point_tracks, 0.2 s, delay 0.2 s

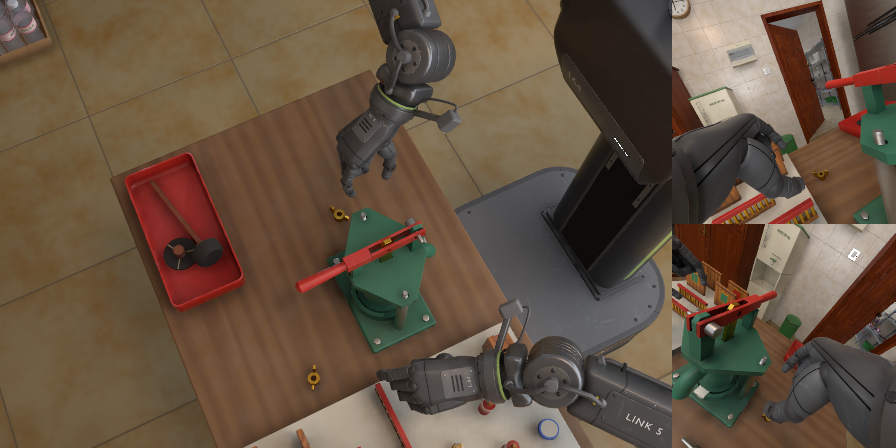R 47 -59 1068, 10 57 82, -87 45 -20, 28, tips 12 12 104, 13 68 105, 6 36 62, -9 34 55, -18 33 50. L 85 191 990, -50 9 86, 85 -15 50, 28, tips 13 -12 104, 13 -67 105, 5 -37 62, -9 -34 56, -18 -32 50. Base. Camera 1148, -3 -39 -92
0: (361.7, 123.9, 0.970)
1: (382.5, 173.8, 1.073)
2: (353.2, 188.5, 1.063)
3: (0.012, 0.012, 0.104)
4: (0.013, 0.068, 0.105)
5: (0.006, 0.036, 0.062)
6: (-0.009, 0.034, 0.055)
7: (-0.018, 0.033, 0.050)
10: (458.0, 376.2, 0.887)
11: (414.1, 364.0, 1.002)
12: (384.8, 372.9, 0.978)
13: (0.013, -0.012, 0.104)
14: (0.013, -0.067, 0.105)
15: (0.005, -0.037, 0.062)
16: (-0.009, -0.034, 0.056)
17: (-0.018, -0.032, 0.050)
base: (0.000, 0.000, 0.000)

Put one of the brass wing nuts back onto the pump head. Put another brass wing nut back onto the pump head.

0: (337.9, 152.9, 1.056)
1: (353.8, 185.6, 1.169)
2: (328.6, 202.3, 1.158)
4: (0.013, 0.067, 0.105)
5: (0.006, 0.036, 0.063)
7: (-0.018, 0.033, 0.049)
10: (388.3, 372.3, 0.892)
11: (374.0, 372.8, 1.011)
12: (340.1, 372.3, 0.999)
13: (0.013, -0.011, 0.104)
15: (0.005, -0.036, 0.062)
